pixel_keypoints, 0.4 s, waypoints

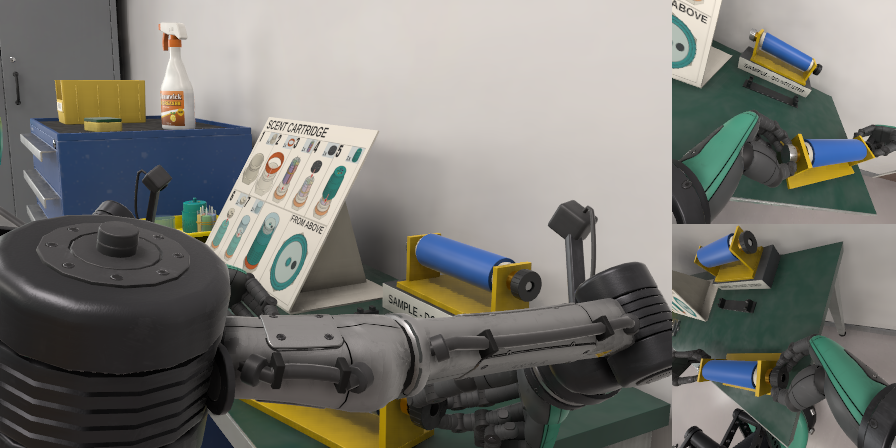R 89 161 622, -83 31 47, 56 45 69, 30, tips 15 24 124, 24 68 125, 7 69 125, -10 42 56, -22 41 51. L -89 123 796, 56 62 -55, -69 -2 -73, 24, tips 15 -26 124, 22 -64 126, 4 -64 125, -12 -58 122, -27 -60 109. Base. Camera 342, 0 -98 -20

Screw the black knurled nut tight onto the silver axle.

R738750530594749516604787490t503530490i498485495m499486494r500500499l500500500 L373557500412661507431658493t502472490i499518493m501509497r500500500l500500500 B500500500
